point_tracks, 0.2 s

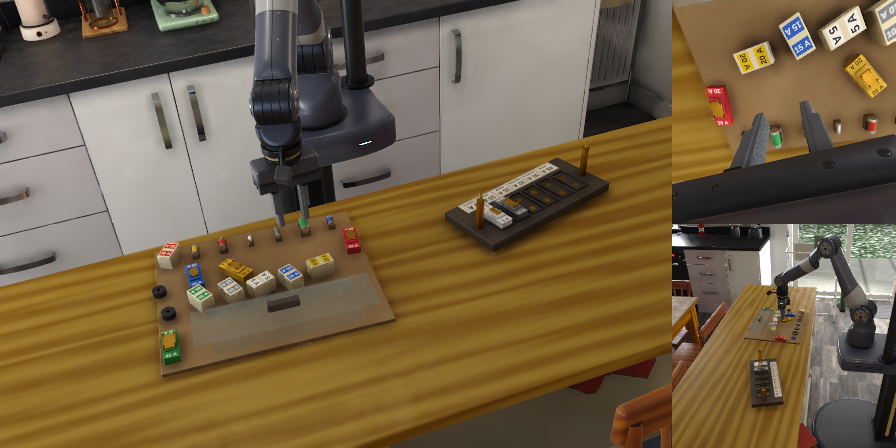R -78 -16 1258, 9 81 58, -93 29 -25, 36. Base. Camera 823, -9 -81 -58
0: (282.5, 156.7, 1.188)
1: (306.1, 209.7, 1.265)
2: (277.0, 218.5, 1.251)
base: (0.000, 0.000, 0.000)

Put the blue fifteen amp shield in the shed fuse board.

0: (251.8, 165.2, 1.185)
1: (276.9, 218.3, 1.261)
2: (247.2, 226.5, 1.248)
